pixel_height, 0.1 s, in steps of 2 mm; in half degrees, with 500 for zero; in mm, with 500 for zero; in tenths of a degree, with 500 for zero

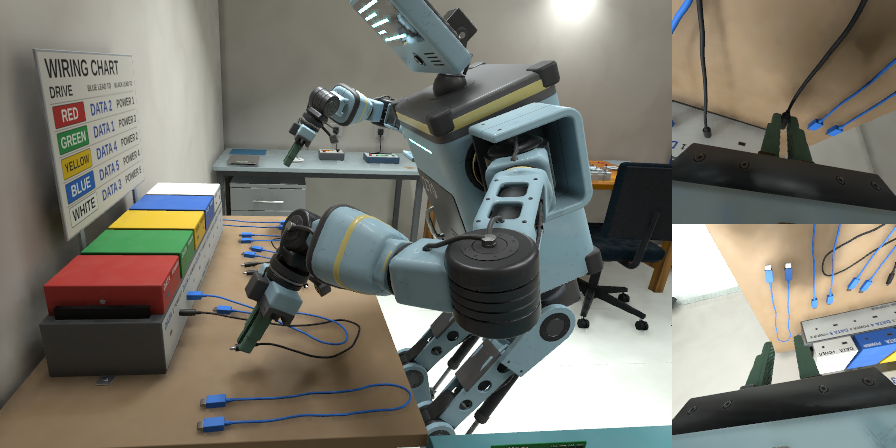R -134 276 1327, -50 86 -6, 11 0 -99, 28. L -128 434 618, -47 86 -18, 35 0 -94, 11. Base. Camera 1288, 2 34 94, 100 -5 0

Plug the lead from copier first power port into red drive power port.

R287160506 L237317441500508500490 B500500500
